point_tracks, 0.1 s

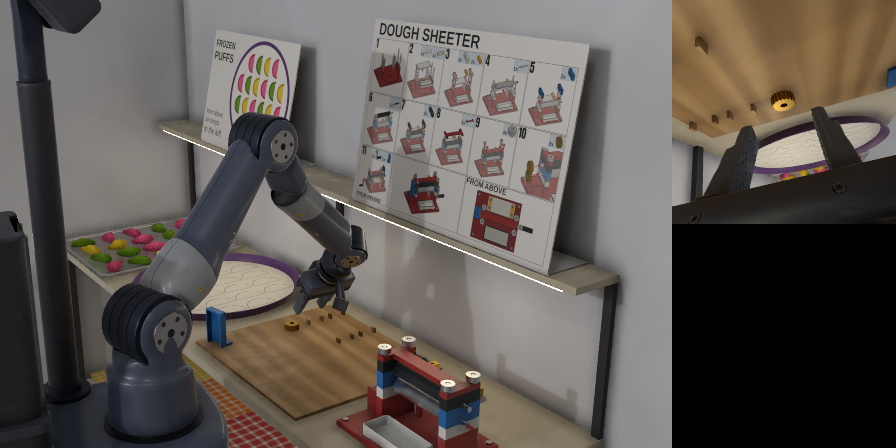R -56 175 1983, -36 59 72, -82 17 -55, 50. Base. Camera 1669, 0 -95 -31
0: (329.1, 273.7, 1.896)
1: (322.5, 300.5, 2.002)
2: (295.5, 307.6, 1.964)
base: (0.000, 0.000, 0.000)

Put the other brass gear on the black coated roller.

0: (325.9, 281.1, 1.917)
1: (317.5, 302.6, 2.028)
2: (290.7, 309.6, 1.990)
